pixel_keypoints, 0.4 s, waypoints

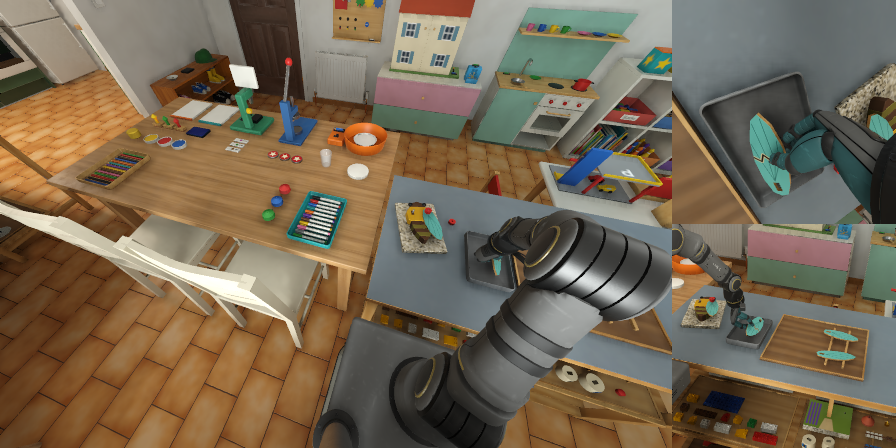R 497 104 705, 75 19 64, -66 33 67, 0, tips 14 33 104, 18 46 105, 4 45 105. Base. Camera 671, 0 -60 -80

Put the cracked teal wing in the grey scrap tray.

R641545516655550519651551510t500508497i500496498m500498499
